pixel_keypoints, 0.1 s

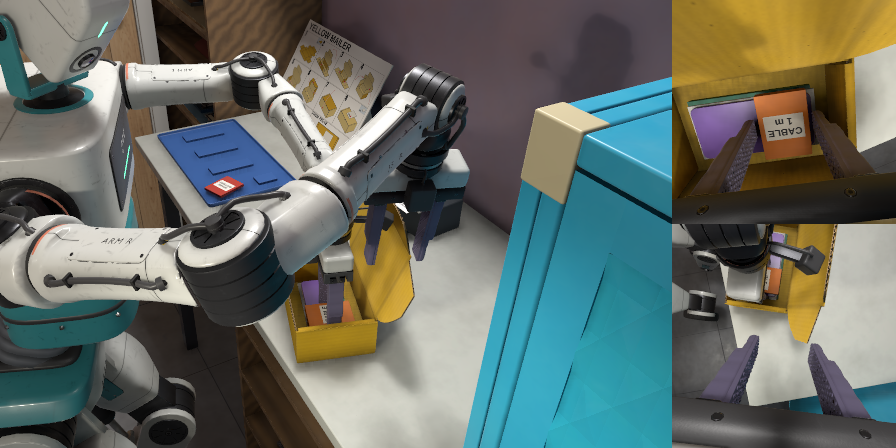R 83 39 875, -9 70 71, 98 -7 19, 60. L -11 154 1082, -2 83 56, 19 56 -81, 68. Base. Camera 780, 2 -83 -56

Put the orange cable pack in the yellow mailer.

R572446500530543500584536500 L491502481494613481485565482 B500500500
